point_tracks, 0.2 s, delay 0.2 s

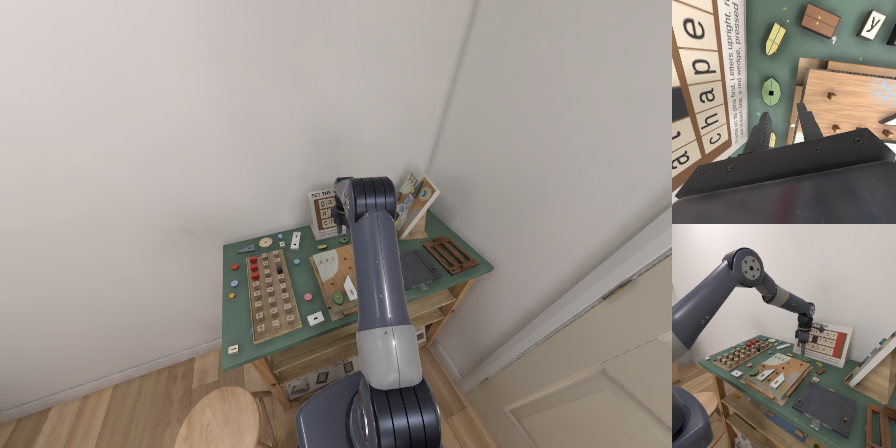R 33 42 924, 0 76 65, 69 47 -55, 38. Base. Camera 702, 0 -76 -65
0: (343.7, 209.9, 0.846)
1: (338.1, 229.8, 0.940)
2: (348.2, 236.7, 0.908)
base: (0.000, 0.000, 0.000)

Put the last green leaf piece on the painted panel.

0: (344.1, 212.2, 0.886)
1: (339.2, 230.5, 0.982)
2: (347.8, 237.9, 0.946)
